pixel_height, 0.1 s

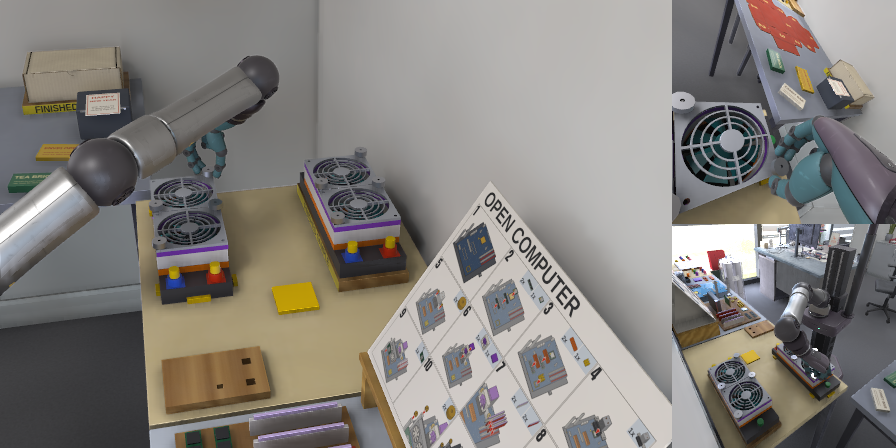R -230 748 1349, 0 100 0, -86 0 51, 27, tips 15 26 124, 24 67 126, 6 68 125, -10 40 66, -22 39 60. Base. Camera 848, 1 54 84, 100 -2 0

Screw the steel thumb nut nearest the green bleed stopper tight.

R207167100500506500477t500510500i500494500m500489500r500500499l500500500 B500500500
